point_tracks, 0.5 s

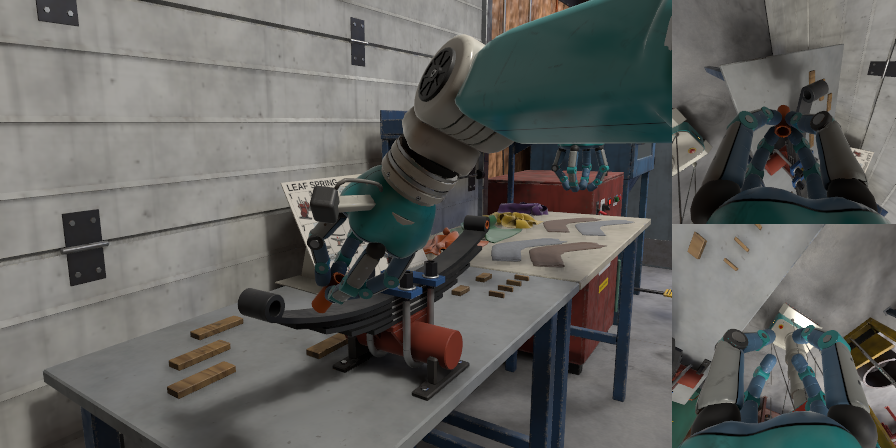R 503 -81 1062, 4 98 17, 73 8 -67, 30, tips 0 -22 123, 22 0 123, 0 22 123, -22 0 123. L 1 55 493, -48 70 52, -87 -46 -19, 12, tips 0 11 123, 13 0 122, 0 -14 123, -13 0 122. Base. Camera 381, -3 -98 -17
0: (580.3, 125.2, 1.042)
1: (565.4, 183.7, 1.079)
2: (591.0, 184.5, 1.045)
3: (0.000, -0.022, 0.123)
4: (0.022, 0.000, 0.123)
5: (0.000, 0.022, 0.123)
6: (-0.022, 0.000, 0.123)
10: (404.5, 188.0, 0.430)
11: (321.1, 273.1, 0.490)
12: (350.2, 287.7, 0.496)
13: (0.000, 0.011, 0.123)
14: (0.013, 0.000, 0.122)
15: (0.000, -0.014, 0.123)
16: (-0.013, 0.000, 0.122)
base: (0.000, 0.000, 0.000)

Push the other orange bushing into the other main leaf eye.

0: (579.7, 125.2, 1.042)
1: (564.8, 183.8, 1.079)
2: (590.4, 184.6, 1.045)
3: (0.000, -0.021, 0.123)
6: (-0.023, 0.000, 0.123)
10: (423.3, 263.0, 0.430)
11: (319.7, 293.9, 0.503)
12: (333.0, 306.9, 0.509)
13: (0.000, 0.004, 0.119)
14: (0.000, -0.002, 0.117)
15: (0.001, 0.000, 0.116)
16: (-0.001, -0.002, 0.116)
base: (0.000, 0.000, -0.003)
